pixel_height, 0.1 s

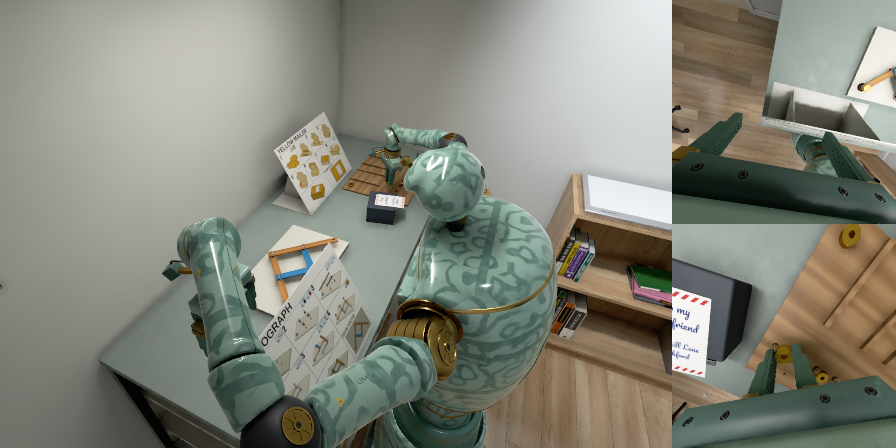R 233 852 1354, 0 100 0, -33 0 94, 22. L -191 592 424, 0 100 0, 43 0 90, 110. Base. Camera 937, 0 63 78, 100 -1 0

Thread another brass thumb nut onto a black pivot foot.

R387173118500497500478 L231326345 B500500500
